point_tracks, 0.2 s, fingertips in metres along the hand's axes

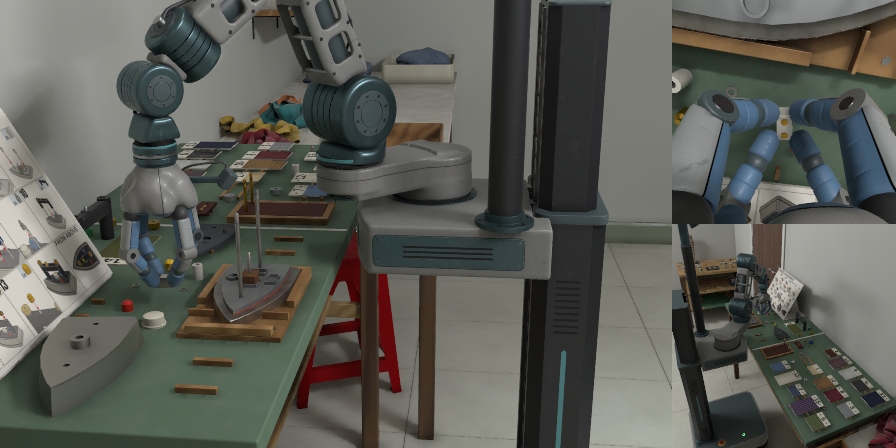R -243 68 1255, 2 95 31, -69 23 -69, 20, tips 0 -19 157, 20 0 157, 0 20 157, -19 0 157. Base. Camera 493, -2 -95 -31
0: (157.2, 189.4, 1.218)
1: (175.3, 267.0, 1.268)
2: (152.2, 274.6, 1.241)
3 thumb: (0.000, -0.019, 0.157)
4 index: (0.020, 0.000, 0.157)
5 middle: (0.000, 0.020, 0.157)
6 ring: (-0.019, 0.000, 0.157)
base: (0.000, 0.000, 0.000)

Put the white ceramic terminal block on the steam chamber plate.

0: (166.3, 157.6, 1.208)
1: (180.1, 238.5, 1.253)
2: (165.3, 242.7, 1.236)
3 thumb: (0.000, -0.008, 0.153)
4 index: (0.005, 0.000, 0.149)
5 middle: (0.000, 0.007, 0.151)
6 ring: (-0.006, 0.000, 0.150)
